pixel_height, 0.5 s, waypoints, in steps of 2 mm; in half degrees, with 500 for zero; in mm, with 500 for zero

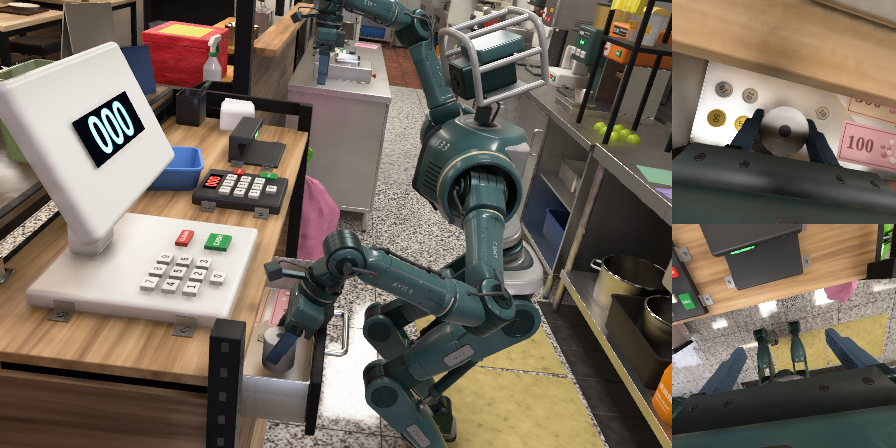R 3 306 1536, 0 100 0, 4 0 100, 110. L -26 620 812, -43 90 1, 2 0 100, 55. Camera 1466, 5 43 90, 99 -12 0

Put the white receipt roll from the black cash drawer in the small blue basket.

R322074580 L276343423500500500489
